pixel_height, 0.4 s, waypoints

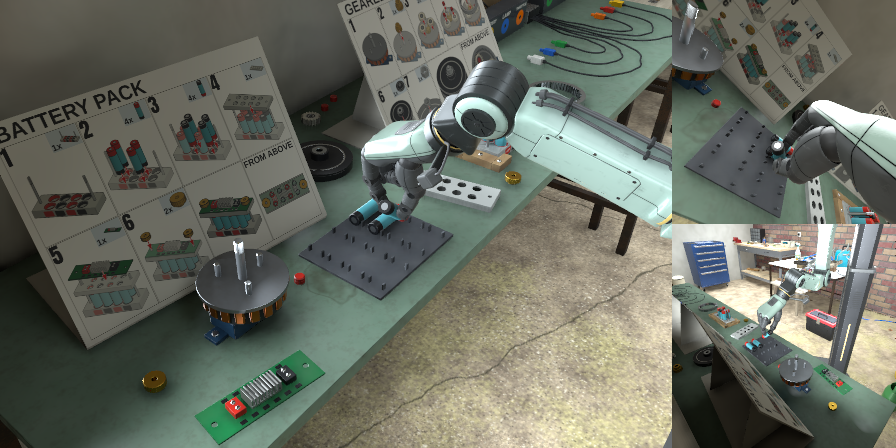R 81 560 798, 5 98 18, -74 -8 67, 4, tips 19 42 149, 21 76 150, 8 54 75, -13 52 68. Base. Camera 642, -1 60 80, 100 1 0

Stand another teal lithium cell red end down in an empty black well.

R387205089471498521496t501512497i501490497m500500500r500500500 B500500500
